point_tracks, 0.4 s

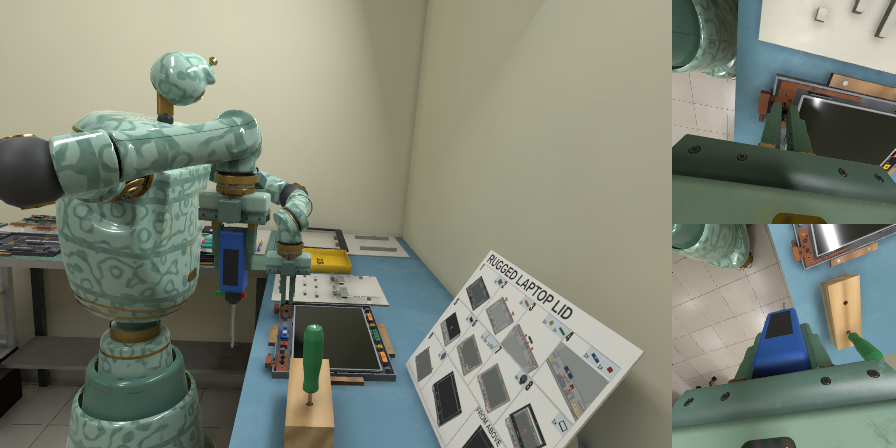R -175 65 779, -7 98 21, 100 8 -3, 42. L -127 193 1176, -7 97 22, 100 6 8, 8. Base. Camera 488, 7 -97 -21
0: (234.7, 191.5, 0.754)
1: (215.5, 259.1, 0.780)
2: (251.0, 261.9, 0.778)
10: (288.4, 253.1, 1.149)
11: (291.6, 297.5, 1.177)
12: (280.7, 297.0, 1.175)
base: (0.000, 0.000, 0.000)

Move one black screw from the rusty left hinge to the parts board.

0: (234.6, 190.8, 0.754)
1: (218.2, 258.7, 0.780)
2: (248.0, 261.1, 0.778)
10: (291.8, 231.8, 1.201)
11: (294.7, 275.2, 1.226)
12: (284.9, 274.1, 1.229)
